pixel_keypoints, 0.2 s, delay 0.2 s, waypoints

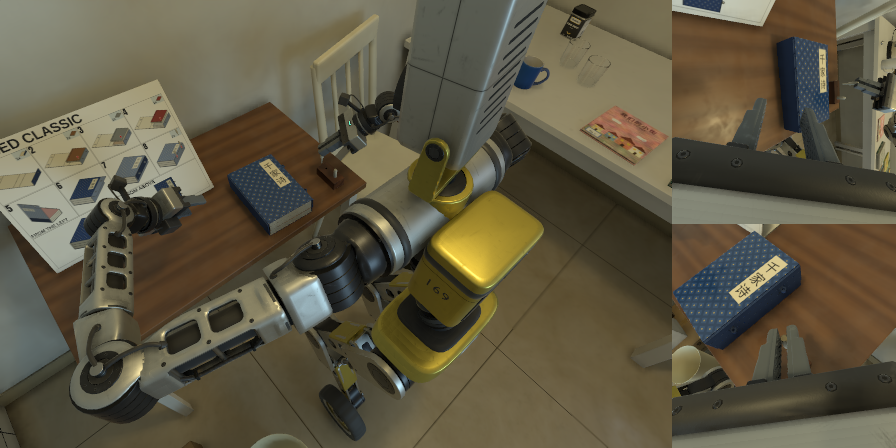R -35 -206 1018, -80 42 44, -12 -82 56, 8. L -322 -40 829, 32 -16 93, 79 -51 -36, 40. Base. Camera 821, 6 -57 -82

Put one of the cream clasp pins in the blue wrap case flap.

R506348489472388490471380486 L315483501365461500348482500 B500500500
